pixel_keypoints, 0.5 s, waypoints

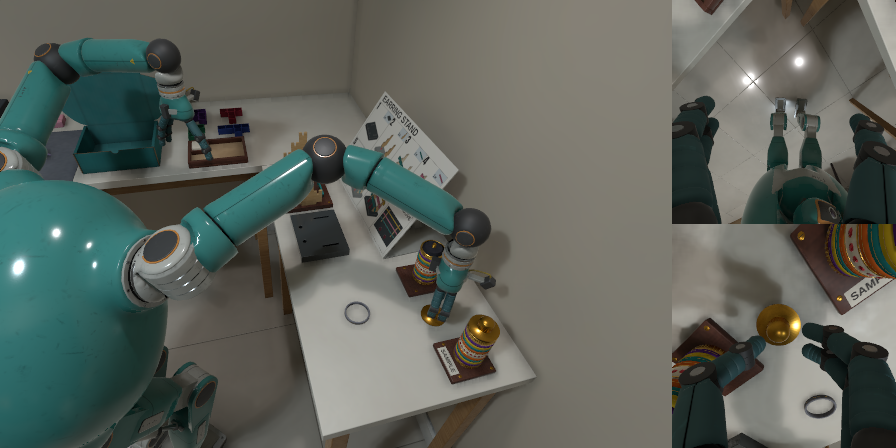R 231 179 850, -6 73 68, -36 62 -70, 35, tips 0 -27 145, 12 25 147, -12 25 147. L -398 -205 1010, -6 73 69, 89 34 -29, 126, tips 0 75 145, 12 -74 147, -12 -74 147. Base. Camera 758, 6 -72 -69

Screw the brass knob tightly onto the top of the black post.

R613569522602605522597636518t500500500i500500500m500500500 L340320500 B500500500
